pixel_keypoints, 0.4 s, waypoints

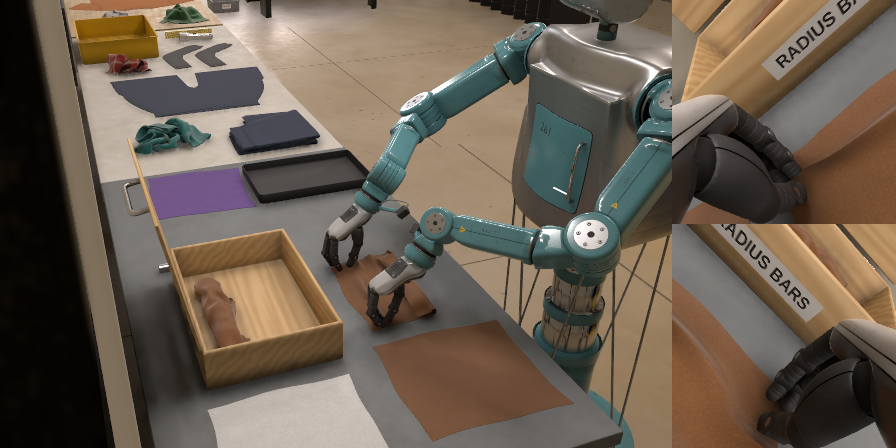R 18 89 1637, -2 88 48, -92 18 -36, 11, tips 15 33 124, 21 60 126, 4 59 125. L 100 189 1459, -2 88 48, 90 -20 39, 2, tips 15 -39 123, 20 -56 125, 4 -57 125. Base. Camera 1736, 0 -87 -48

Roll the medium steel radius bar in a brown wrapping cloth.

R508489501511557500503559502t500508500i500489499m500491500 L551564500552637500544640501t502485495i500510497m500505498 B500500500
